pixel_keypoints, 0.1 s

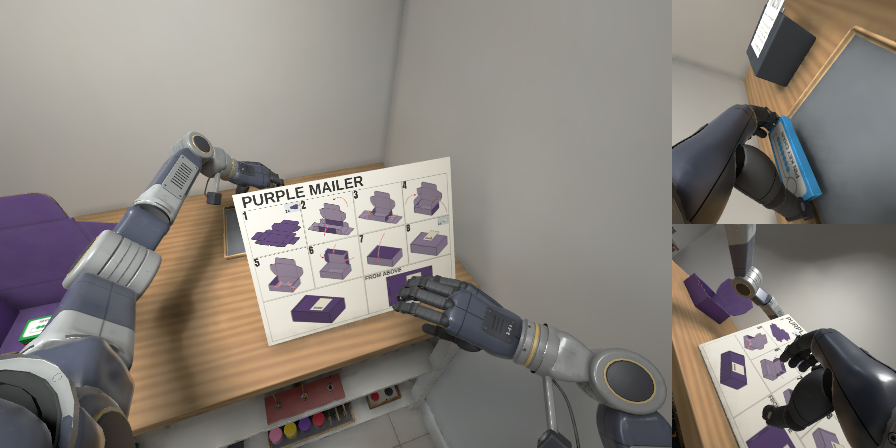R 128 148 467, -56 13 82, -68 -63 -37, 60, tips 15 10 124, 21 85 126, 4 85 125, -12 86 121, -27 87 109. L -217 -76 834, -9 42 90, -97 18 -18, 96, tips 15 12 122, 21 -109 122, 4 -108 123, -12 -105 121, -28 -104 102. Base. Head 12 44. Camera 574, 0 -72 -70

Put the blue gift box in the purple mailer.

R653656500592654498565618502t500500500i500500500m500500500r500500500l500500500 L418417485405459488443450486t501487503i500509503m500504501r500500500l500500500 B500500500
